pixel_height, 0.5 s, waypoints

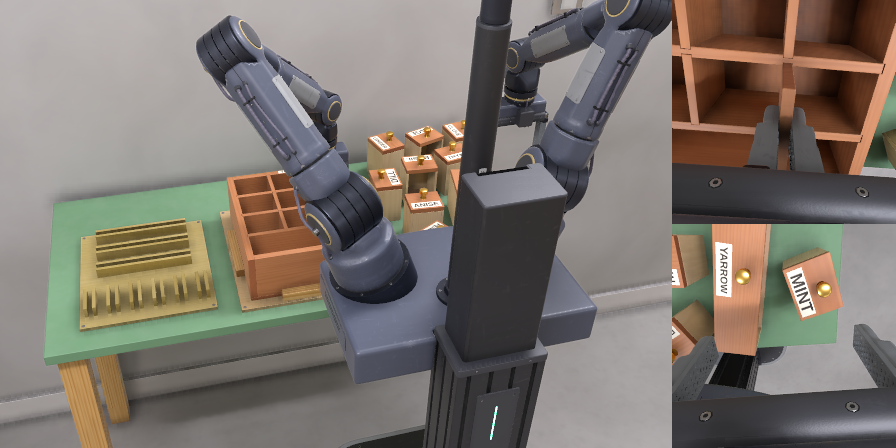R 391 902 1510, 0 100 0, 96 0 27, 110. L -30 986 1444, 0 100 0, 97 0 24, 8. Base. Camera 1147, 0 59 81, 100 0 0

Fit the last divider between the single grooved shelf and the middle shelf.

R510147245500501500500 L321217100501500500492 B500500500
